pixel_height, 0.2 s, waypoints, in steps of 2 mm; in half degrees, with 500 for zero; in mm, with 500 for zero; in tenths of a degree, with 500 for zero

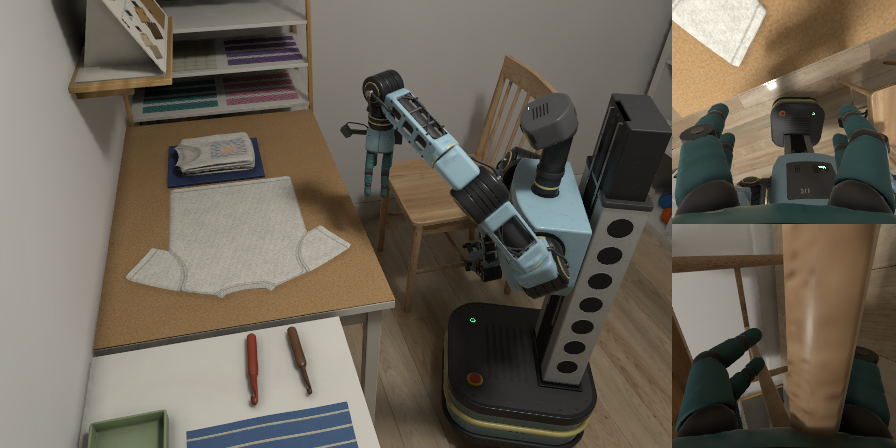R 536 1459 1733, -12 38 92, 5 92 -38, 45, tips 19 -31 131, 19 30 131, -19 30 131, -19 -31 131. L 101 712 1132, 0 100 0, 16 0 99, 112, tips 19 66 131, 19 -66 131, -19 -66 131, -19 66 131. Base. Camera 1640, 0 60 80, 100 0 0

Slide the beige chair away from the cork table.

R467251091501503500500t500501500i500500500m500500500r500500500 L377175464 B503492500
